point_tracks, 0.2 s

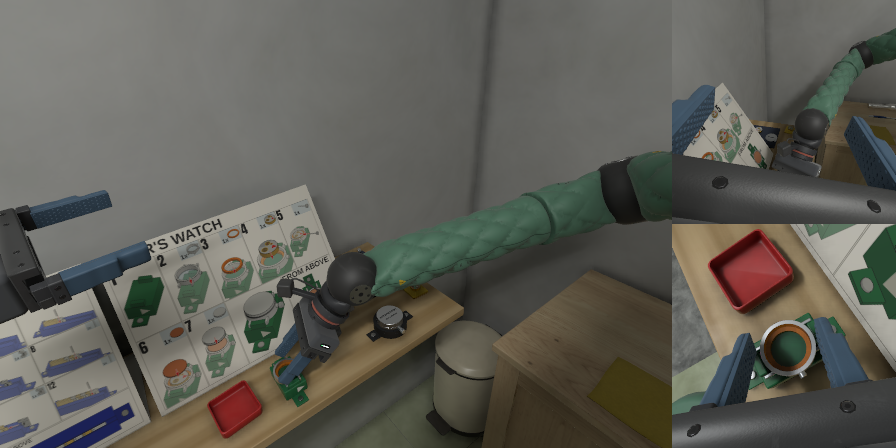R -93 251 653, -58 77 26, -24 -47 85, 51. L -241 2 395, 73 -36 59, 68 48 -55, 110. Camera 588, -11 -86 -51
0: (321.7, 315.2, 0.622)
1: (286.2, 378.4, 0.623)
2: (281.4, 347.3, 0.683)
10: (-30.5, 272.8, 0.325)
11: (137.0, 256.5, 0.359)
12: (95.8, 198.4, 0.431)

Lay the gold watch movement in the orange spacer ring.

0: (321.4, 311.7, 0.619)
1: (284.9, 373.0, 0.623)
2: (280.7, 345.8, 0.676)
10: (-30.2, 272.5, 0.325)
11: (137.1, 256.3, 0.359)
12: (96.1, 198.2, 0.431)
